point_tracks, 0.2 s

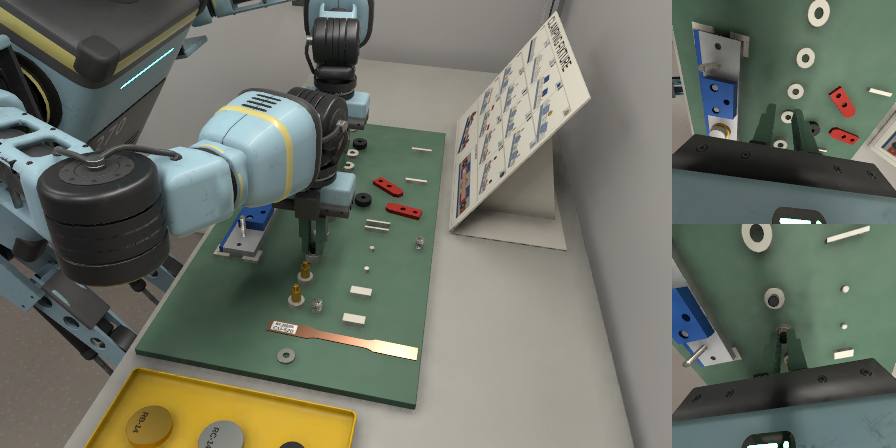R -34 30 824, -3 80 60, 98 15 -15, 11. L -5 -118 968, -3 80 60, 98 15 -15, 24. Base. Camera 1385, 3 -80 -61
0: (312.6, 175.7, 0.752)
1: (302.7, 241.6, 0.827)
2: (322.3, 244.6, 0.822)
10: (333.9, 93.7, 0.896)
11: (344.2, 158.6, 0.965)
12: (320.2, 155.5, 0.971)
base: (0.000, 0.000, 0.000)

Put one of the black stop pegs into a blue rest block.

0: (312.6, 173.2, 0.750)
1: (306.1, 240.1, 0.823)
2: (318.9, 242.1, 0.820)
